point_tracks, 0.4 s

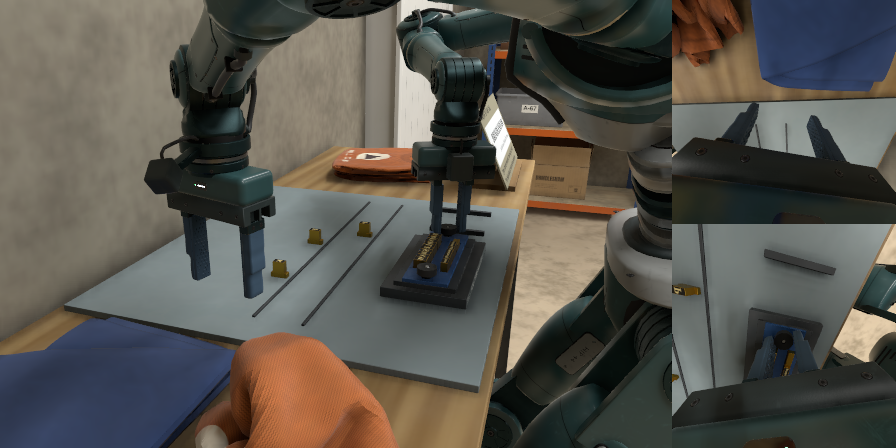R 168 -1 875, 0 94 34, 99 -3 9, 26. L -118 56 630, 1 94 34, -82 -19 55, 68. Base. Camera 355, -1 -94 -34
0: (453.1, 143.1, 0.834)
1: (432.5, 222.9, 0.873)
2: (462.8, 221.8, 0.877)
10: (216.2, 166.3, 0.589)
11: (196.8, 265.4, 0.654)
12: (255.6, 284.9, 0.606)
base: (0.000, 0.000, 0.000)

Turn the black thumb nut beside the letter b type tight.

0: (452.5, 142.5, 0.834)
1: (435.9, 218.5, 0.888)
2: (459.3, 225.1, 0.861)
